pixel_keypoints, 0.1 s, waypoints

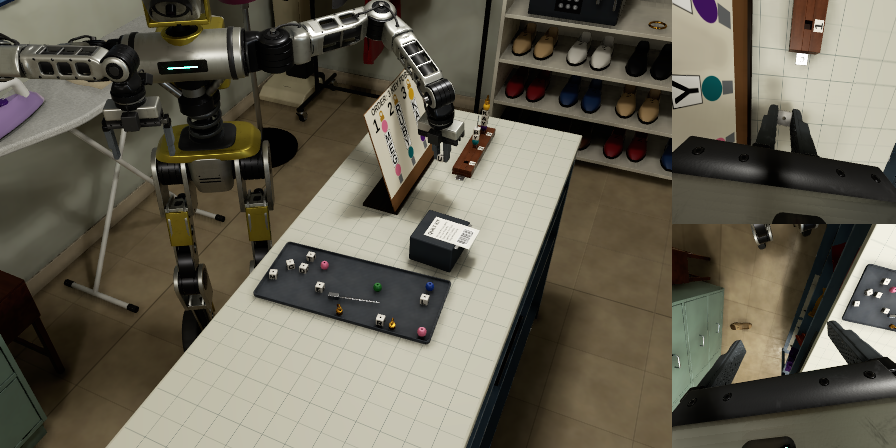R -422 -160 1431, 4 77 64, 100 -7 2, 110. L 284 -184 1746, 15 64 75, 83 34 -45, 17. Base. Camera 1113, -4 -77 -64

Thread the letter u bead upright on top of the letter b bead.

R296318500 L617329521623377525613372522 B500500500
